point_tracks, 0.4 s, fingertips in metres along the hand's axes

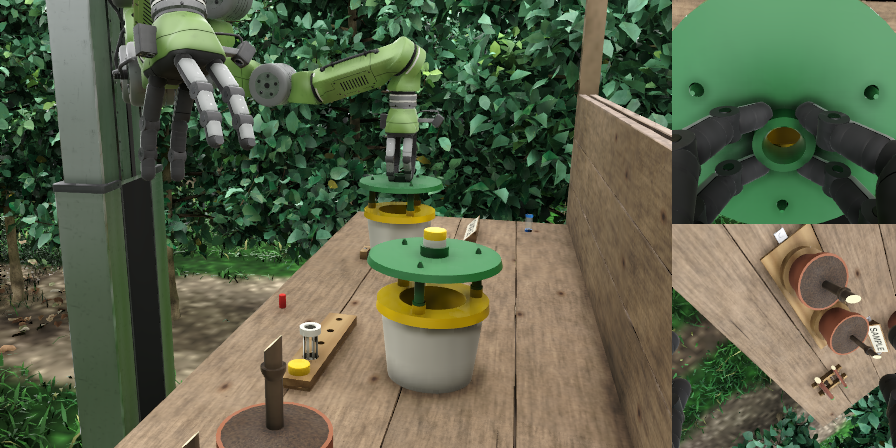R -151 -75 696, 13 99 -11, 65 -16 -74, 126, tips 18 -74 147, 18 74 147, -18 74 147, -18 -74 147. L 146 -110 1463, 0 97 24, -25 23 -94, 13, tips 19 14 145, 18 -15 145, -18 -16 145, -18 16 146. Base. Camera 453, 0 -97 -25
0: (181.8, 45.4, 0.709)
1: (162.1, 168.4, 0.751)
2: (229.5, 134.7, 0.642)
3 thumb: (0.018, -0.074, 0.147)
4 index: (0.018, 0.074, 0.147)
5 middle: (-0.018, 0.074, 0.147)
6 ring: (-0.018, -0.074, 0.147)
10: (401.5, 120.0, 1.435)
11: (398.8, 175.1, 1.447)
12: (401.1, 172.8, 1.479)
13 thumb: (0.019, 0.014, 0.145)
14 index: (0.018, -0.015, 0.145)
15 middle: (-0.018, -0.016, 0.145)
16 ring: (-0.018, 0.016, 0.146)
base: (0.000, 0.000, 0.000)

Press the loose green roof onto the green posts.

0: (181.6, 45.1, 0.710)
1: (161.8, 168.1, 0.751)
2: (229.1, 134.5, 0.642)
10: (400.1, 128.9, 1.440)
11: (397.6, 183.3, 1.459)
12: (399.0, 181.8, 1.478)
13 thumb: (0.018, -0.006, 0.136)
14 index: (0.019, 0.014, 0.131)
15 middle: (-0.017, 0.013, 0.131)
16 ring: (-0.017, -0.014, 0.130)
